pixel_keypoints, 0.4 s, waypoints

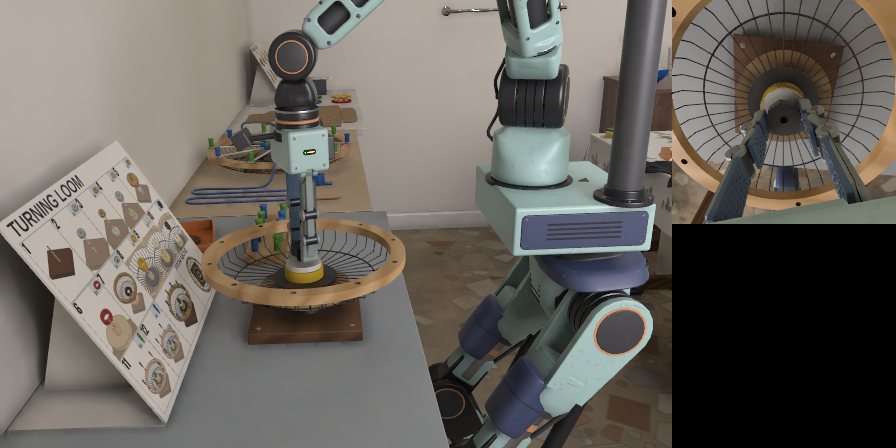R -50 29 992, 3 94 34, -37 -30 88, 38. Base. Camera 487, -3 -94 -34

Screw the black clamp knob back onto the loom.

R463413500474538495460515505 B500500500
